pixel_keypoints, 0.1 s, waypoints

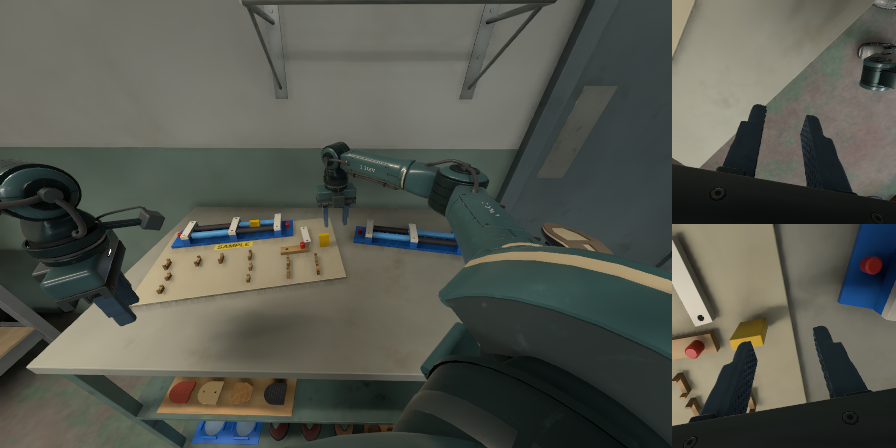R -2 -7 703, -1 81 58, 98 -11 18, 48. L -338 135 363, -1 83 56, 51 48 -71, 30. Base. Head -40 34. Camera 1287, 0 -83 -56

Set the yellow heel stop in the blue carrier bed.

R488442499478496501499494489 L246538501290640501294605500 B500500500 E505501
